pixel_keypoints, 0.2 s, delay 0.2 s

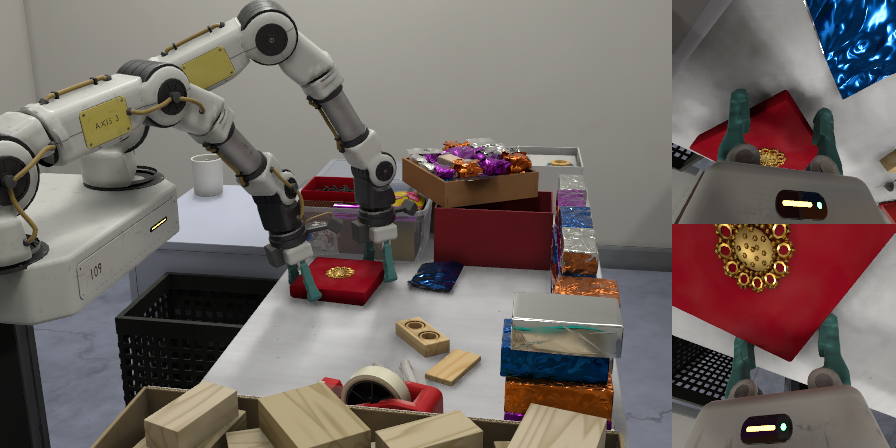R -57 111 1539, 25 88 40, 43 27 -86, 72. L 80 82 1595, 7 94 33, 42 27 -87, 72. Camera 605, -2 -95 -31

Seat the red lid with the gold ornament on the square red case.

R455502504460579502481605502 L541479503553583501530560501
